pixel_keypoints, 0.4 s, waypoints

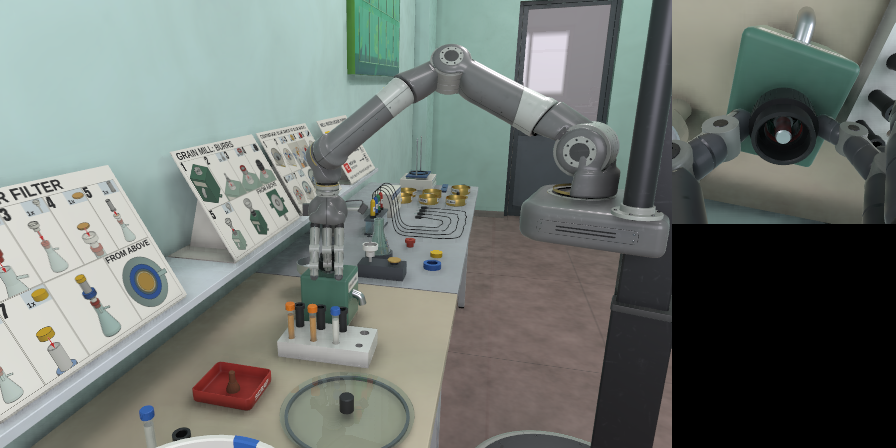R -18 93 1278, 2 96 27, -5 27 -96, 51, tips 0 -39 176, 30 102 174, 0 36 178, -30 97 176. Camera 1397, -2 -96 -28

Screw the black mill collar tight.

R491485500496545493489556506t500522494i500506496m500467490r500500500
